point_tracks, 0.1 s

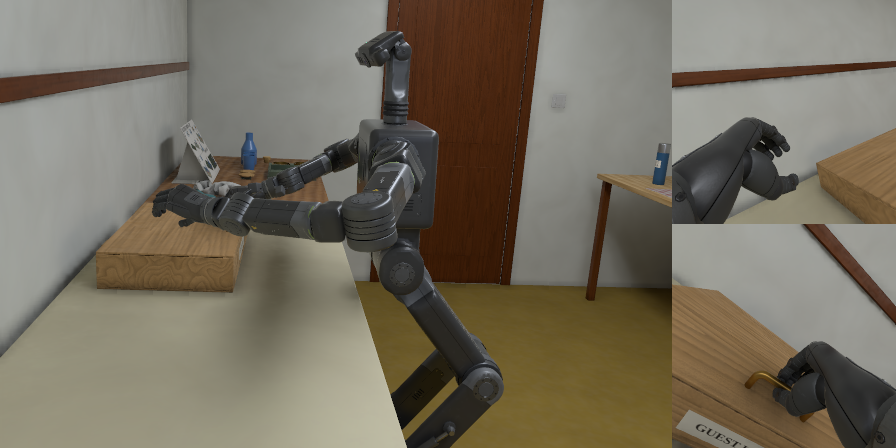R -327 -17 2057, -52 83 17, -85 -49 -18, 1, tips 16 37 124, 21 52 125, 4 53 125, -12 56 121, -28 52 110. L -369 -22 1554, -54 41 74, 70 71 11, 34, tips 15 -22 125, 21 -71 125, 4 -71 125, -13 -72 122, -27 -74 109. Base. Camera 1447, 5 -97 -24
0: (246.9, 184.0, 2.036)
1: (230.2, 219.1, 2.059)
2: (224.1, 215.7, 2.055)
3: (0.016, 0.037, 0.124)
4: (0.021, 0.052, 0.125)
5: (0.004, 0.053, 0.125)
6: (-0.012, 0.056, 0.121)
7: (-0.028, 0.052, 0.110)
10: (194.0, 189.9, 1.465)
11: (182.4, 221.7, 1.556)
12: (165.5, 205.0, 1.551)
13: (0.015, -0.022, 0.125)
14: (0.021, -0.071, 0.125)
15: (0.004, -0.071, 0.125)
16: (-0.013, -0.072, 0.122)
17: (-0.027, -0.074, 0.109)
base: (0.000, 0.000, 0.000)

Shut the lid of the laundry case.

0: (247.0, 184.4, 2.038)
1: (230.1, 219.5, 2.060)
2: (224.3, 216.2, 2.056)
3: (0.020, 0.060, 0.114)
4: (0.020, 0.044, 0.122)
5: (0.005, 0.052, 0.125)
6: (-0.012, 0.055, 0.120)
7: (-0.028, 0.048, 0.108)
10: (193.9, 189.9, 1.465)
11: (182.5, 221.8, 1.557)
12: (165.4, 204.9, 1.551)
13: (0.015, -0.022, 0.124)
14: (0.021, -0.070, 0.125)
15: (0.004, -0.072, 0.125)
